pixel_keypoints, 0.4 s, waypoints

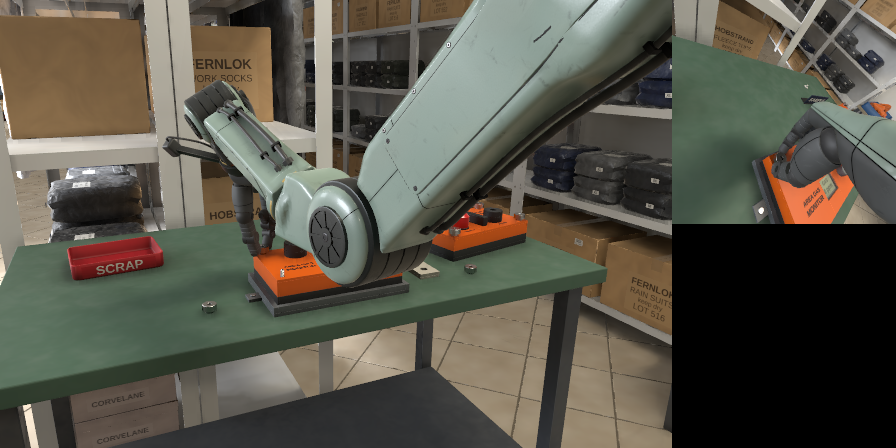R -129 31 924, 0 96 28, 45 -25 86, 6, tips 20 39 149, 21 75 151, 8 52 90, -14 48 79. Base. Camera 367, 0 -96 -28

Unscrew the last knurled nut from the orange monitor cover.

R422425501422529504428524498t503529489i505469488m500500494r500500495
